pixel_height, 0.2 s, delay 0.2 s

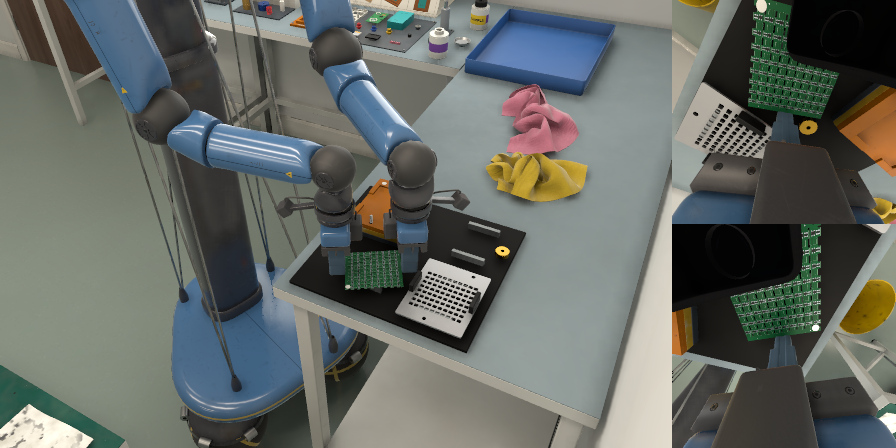R -35 789 799, -1 100 0, 0 0 -100, 0. L 97 787 797, 1 100 -1, -1 1 100, 0. Base. Camera 822, -3 65 76, 100 5 0

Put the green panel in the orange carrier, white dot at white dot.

R336266034500500498500 L408264034500500501501 B500500500
